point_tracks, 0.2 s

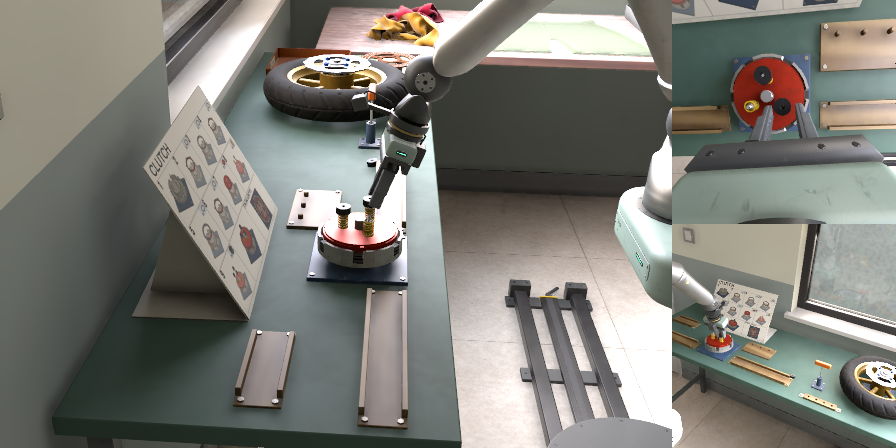R 69 -49 1428, -35 84 42, 3 -44 90, 32. Base. Camera 700, 2 -90 -44
0: (402.2, 133.3, 1.378)
1: (375.5, 201.0, 1.405)
2: (375.0, 188.6, 1.451)
base: (0.000, 0.000, 0.000)

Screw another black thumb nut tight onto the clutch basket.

0: (401.9, 133.4, 1.376)
1: (375.7, 202.2, 1.401)
2: (374.8, 188.0, 1.453)
